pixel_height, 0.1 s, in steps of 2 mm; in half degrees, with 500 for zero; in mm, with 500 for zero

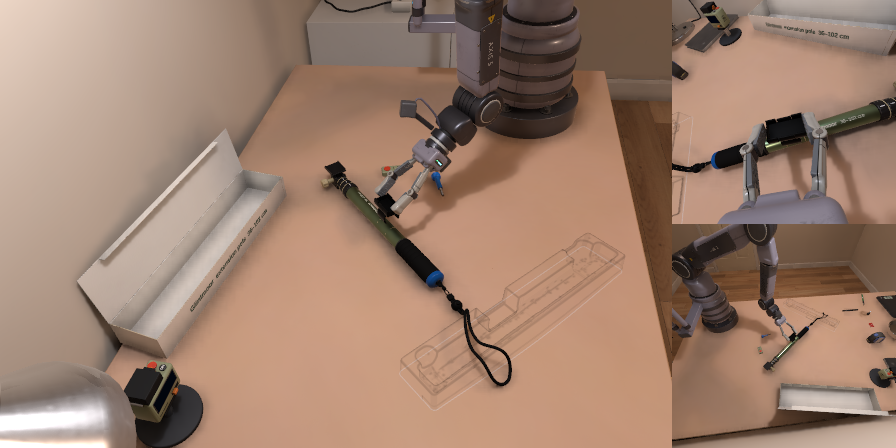R 34 574 689, -72 57 -38, -42 7 90, 44. Camera 1406, -7 67 74, 100 10 0

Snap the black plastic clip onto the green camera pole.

R388195416508494505492
